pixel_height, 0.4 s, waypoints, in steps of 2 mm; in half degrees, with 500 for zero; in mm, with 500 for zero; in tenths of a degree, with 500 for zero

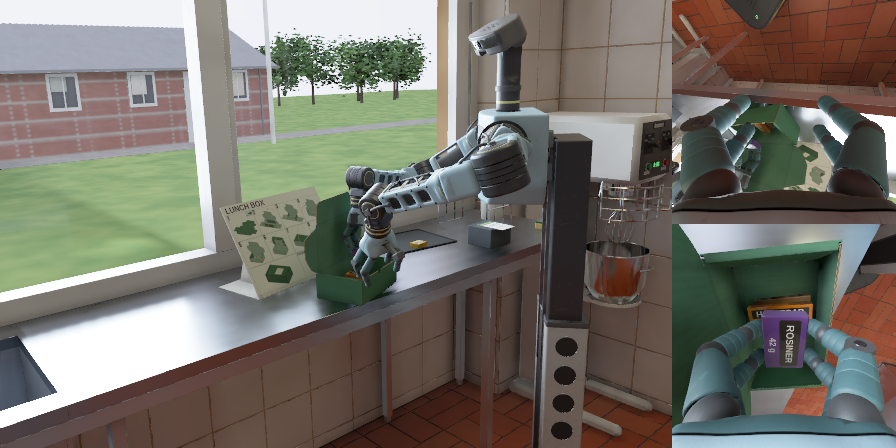R 64 502 1737, 1 100 0, 82 -1 -57, 40, tips 19 -27 131, 19 29 131, -19 28 131, -19 -28 131. L 88 462 1404, 2 88 47, -85 27 -46, 70, tips 19 43 131, 19 -43 131, -19 -43 131, -19 43 131. Base. Camera 1553, -1 24 97, 100 4 0

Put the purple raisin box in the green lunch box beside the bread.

R349274494500492502485t500511497i500482496m500482495r500517496 L377269546500500500501t500500500i500500500m500500500r500500500 B500500500
